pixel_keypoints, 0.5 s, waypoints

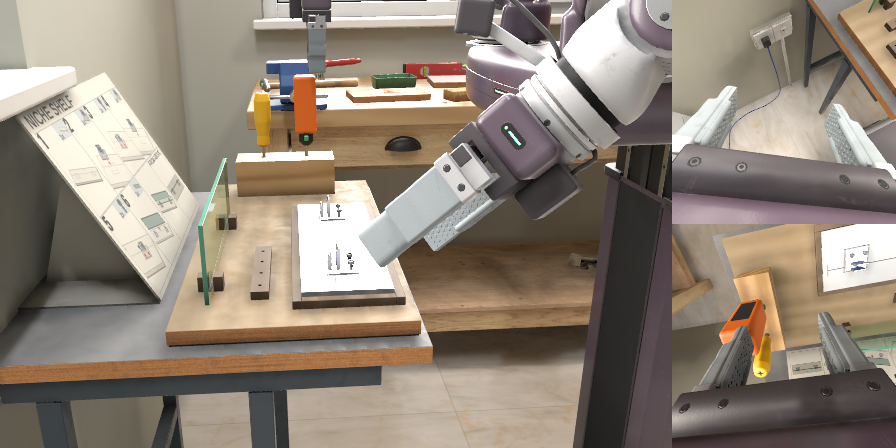R -36 -289 1191, 0 94 34, 7 34 -94, 70. L 56 7 487, -69 60 42, 48 -7 88, 94. Base. Camera 1190, -1 -94 -34

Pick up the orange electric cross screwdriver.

R467158549467254547469262550 L706353502
